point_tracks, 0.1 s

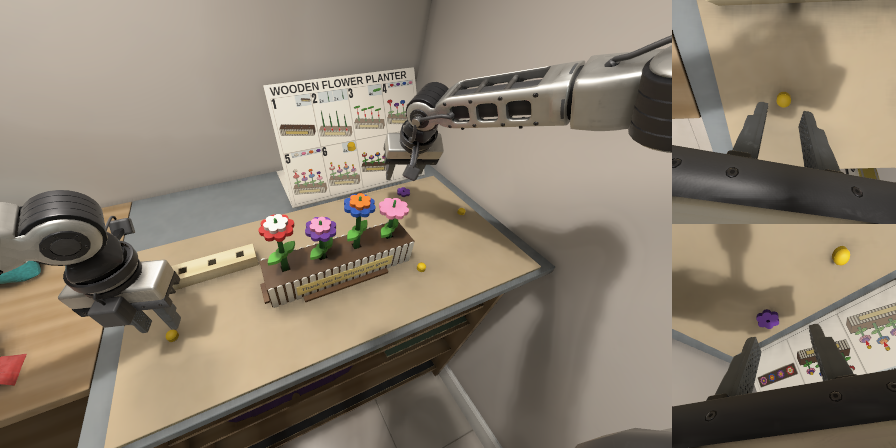R 160 -120 647, 1 38 93, -100 -1 1, 52. L -279 154 418, 0 72 69, 99 -9 9, 34. Base. Head -13 44. Camera 1286, 0 -72 -69
0: (414.2, 140.7, 0.536)
1: (415.7, 173.6, 0.646)
2: (386.1, 173.4, 0.647)
10: (113.6, 276.3, 0.335)
11: (175.6, 318.8, 0.421)
12: (139.4, 322.9, 0.416)
base: (0.000, 0.000, 0.000)
head: (-0.221, 0.767)

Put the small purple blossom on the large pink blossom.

0: (417.2, 145.1, 0.575)
1: (418.0, 174.3, 0.687)
2: (390.1, 174.1, 0.688)
10: (113.7, 276.2, 0.336)
11: (175.6, 318.6, 0.421)
12: (139.4, 322.8, 0.416)
head: (-0.222, 0.766)
